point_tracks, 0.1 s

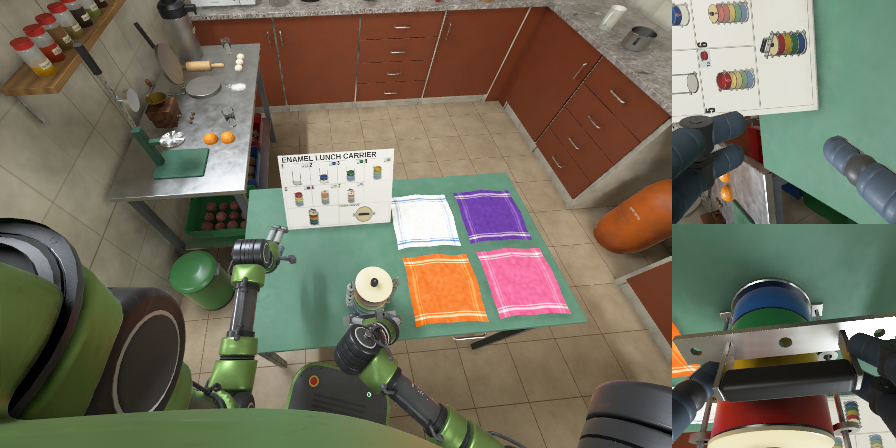R 102 267 800, -4 8 100, -100 8 -5, 75, tips 0 -46 145, 12 48 147, -12 44 146. L -179 53 924, 16 -38 91, -12 91 40, 49, tips 0 34 145, 12 -32 146, -12 -33 146. Base. Camera 1803, 0 -53 -85
0: (379.3, 329.5, 0.680)
1: (387.4, 315.2, 0.802)
2: (354.3, 318.3, 0.797)
3: (0.000, -0.046, 0.145)
4: (0.012, 0.048, 0.147)
5: (-0.012, 0.044, 0.146)
10: (266.5, 256.8, 0.814)
11: (280.2, 248.2, 0.937)
12: (281.1, 229.6, 0.910)
13: (0.000, 0.034, 0.145)
14: (0.012, -0.032, 0.146)
15: (-0.012, -0.033, 0.146)
base: (0.000, 0.000, 0.000)

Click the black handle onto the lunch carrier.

0: (382.0, 324.3, 0.641)
1: (387.4, 310.4, 0.762)
2: (358.1, 313.1, 0.758)
3: (0.000, -0.023, 0.142)
4: (0.012, 0.027, 0.145)
5: (-0.012, 0.029, 0.145)
10: (266.5, 256.7, 0.814)
11: (280.2, 248.2, 0.937)
12: (281.0, 229.4, 0.910)
